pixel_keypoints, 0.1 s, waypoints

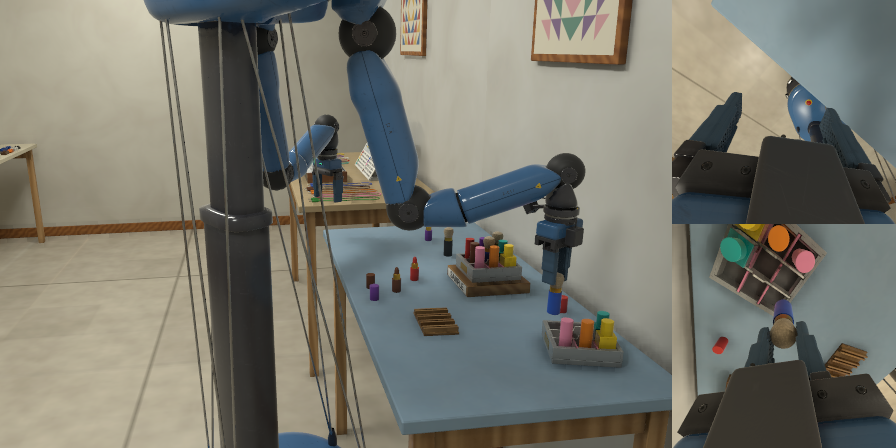R 461 110 1314, 1 96 28, -81 17 -57, 29. L -27 -92 2021, 1 96 27, 62 21 -76, 94. Base. Camera 625, -1 -96 -27

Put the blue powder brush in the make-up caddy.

R744504479743583477732590481 L490402500 B500500500
